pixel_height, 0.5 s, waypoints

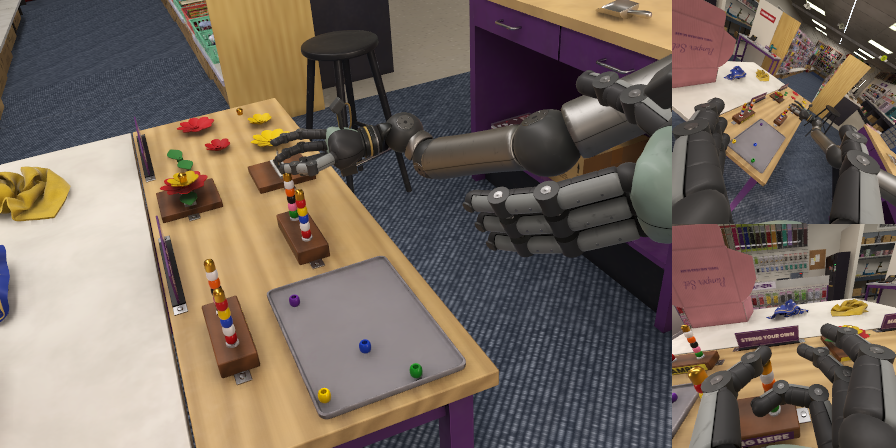R -160 529 1077, -97 3 -24, -24 1 97, 29, tips 0 -24 145, 23 49 147, 0 23 147, -23 -22 98. L 136 235 447, -64 15 76, 66 -41 63, 126, tips 0 76 145, 23 -74 147, 0 -74 147, -23 -74 147. Base. Camera 668, -7 53 85, 99 12 0

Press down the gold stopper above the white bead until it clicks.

R290170131502500499501t500499500i500500500m500500500r500500500 L545150433500500500500 B500500500
